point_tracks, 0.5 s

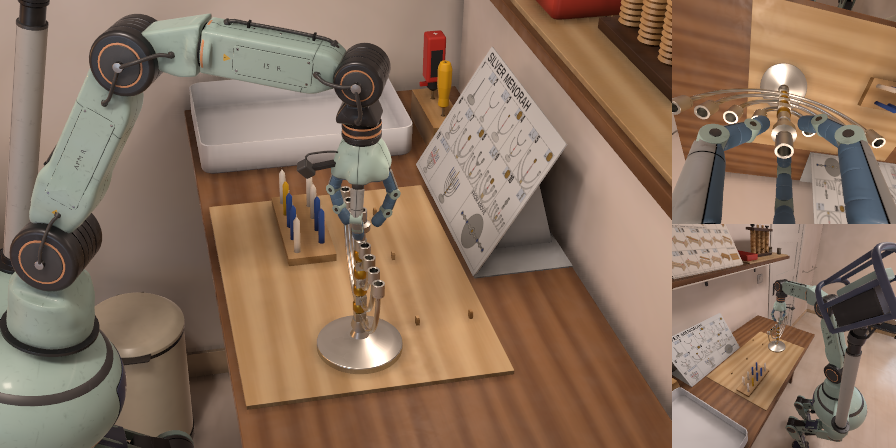R 39 -4 1743, 0 84 55, 15 -54 83, 37, tips 0 -27 146, 23 13 147, -23 13 146. Base. Camera 1201, 0 -84 -54
0: (360.5, 153.6, 1.677)
1: (357.4, 230.8, 1.719)
2: (362.2, 210.9, 1.767)
3: (0.000, -0.027, 0.146)
4: (0.023, 0.013, 0.147)
5: (-0.023, 0.013, 0.146)
base: (0.000, 0.000, 0.000)

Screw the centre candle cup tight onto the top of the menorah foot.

0: (360.8, 153.2, 1.678)
1: (373.0, 225.4, 1.732)
2: (347.0, 215.8, 1.755)
3: (0.000, -0.023, 0.146)
4: (0.018, 0.010, 0.147)
5: (-0.020, 0.011, 0.146)
